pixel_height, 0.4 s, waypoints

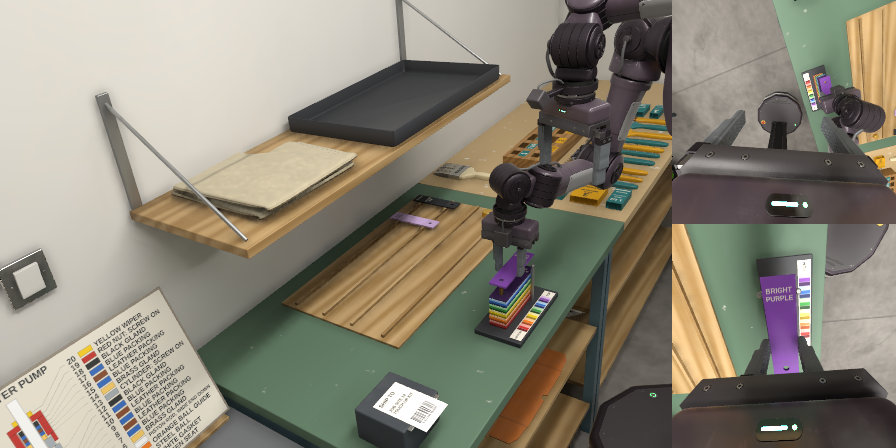R 288 772 1157, 0 100 0, 79 0 -62, 39. L 350 464 988, 0 100 0, -46 0 89, 110. Base. Camera 909, -6 47 88, 99 13 0

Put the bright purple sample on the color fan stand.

R509269132500500500491 L570166445 B500500500
